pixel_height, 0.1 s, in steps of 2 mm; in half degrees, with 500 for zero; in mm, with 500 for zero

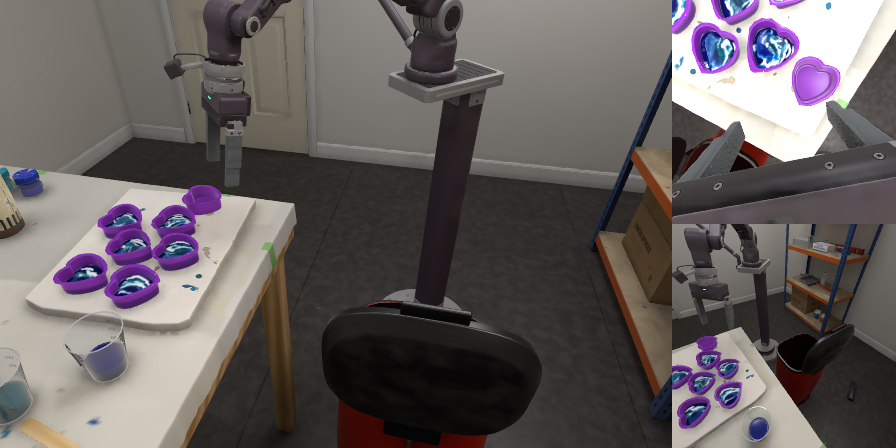R -211 405 746, -14 99 -10, -49 2 87, 103. Camera 1331, 0 58 81, 100 0 0

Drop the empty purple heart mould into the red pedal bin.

R209165457501495501500
